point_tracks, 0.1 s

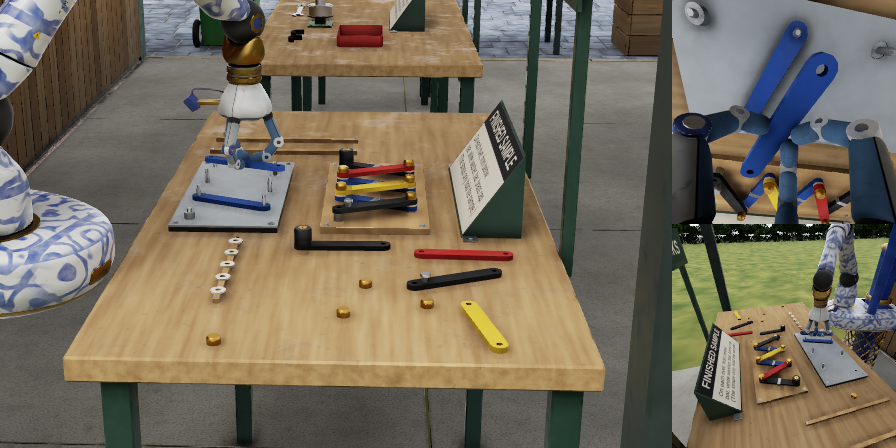R -156 -101 1947, 0 94 33, 39 -30 87, 18, tips 0 -23 131, 9 11 129, -9 11 128. Base. Camera 1491, 0 -94 -34
0: (243.7, 97.2, 1.907)
1: (240.1, 167.8, 1.930)
2: (250.3, 162.0, 1.963)
3: (0.000, -0.023, 0.131)
4: (0.009, 0.011, 0.129)
5: (-0.009, 0.011, 0.128)
base: (0.000, 0.000, 0.000)

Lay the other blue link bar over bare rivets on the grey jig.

0: (239.3, 94.0, 1.948)
1: (238.1, 162.0, 1.978)
2: (244.4, 158.6, 1.999)
3: (0.000, -0.011, 0.124)
4: (0.007, 0.001, 0.125)
5: (-0.007, 0.003, 0.125)
